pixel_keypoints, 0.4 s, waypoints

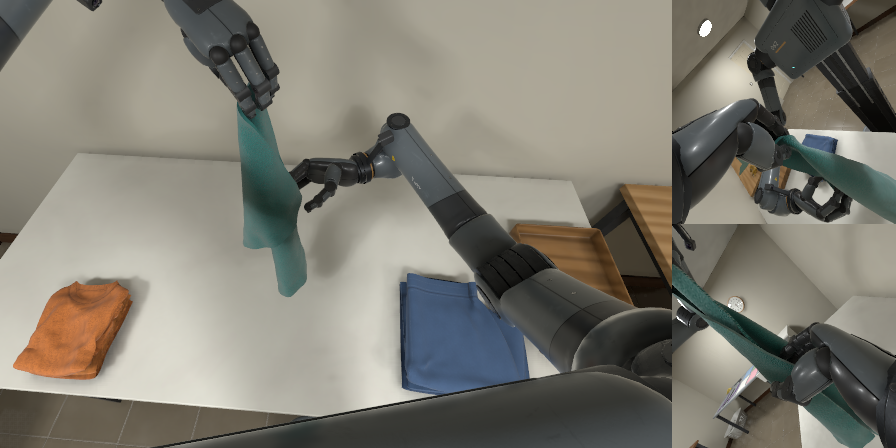R -68 -45 614, -48 76 -45, -88 -40 27, 29, tips 17 24 123, 26 69 125, 6 71 125, -15 70 121. L -114 -158 427, 28 57 77, -64 -49 59, 0, tips 16 -43 121, 24 -56 124, 6 -56 124, -13 -51 121. Base. Head -9 56. Camera 1670, 0 -56 -83

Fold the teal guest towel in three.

R493400499471470501453458497t500504500i500495500m500494500r500495500 L356167499t506474486i499517492m500509496r500500500 B500500500 E500499
